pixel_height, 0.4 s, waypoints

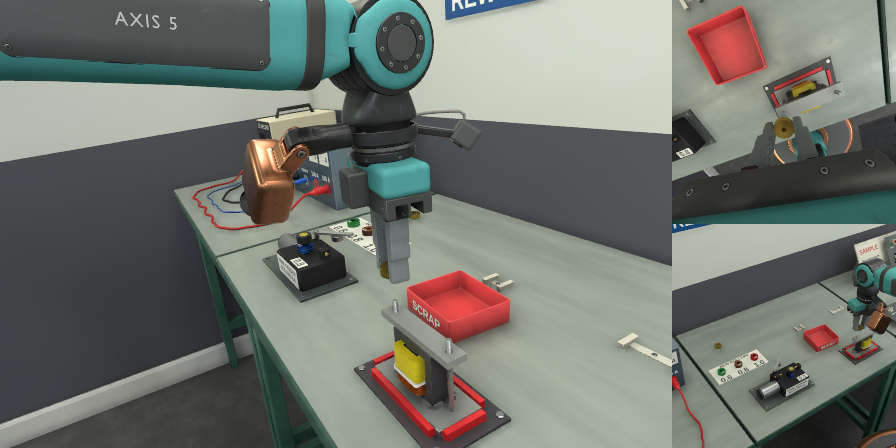R 36 213 431, -1 100 0, 28 0 -96, 26. Camera 357, -4 34 94, 99 12 0

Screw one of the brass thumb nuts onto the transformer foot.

R393284118500501499474
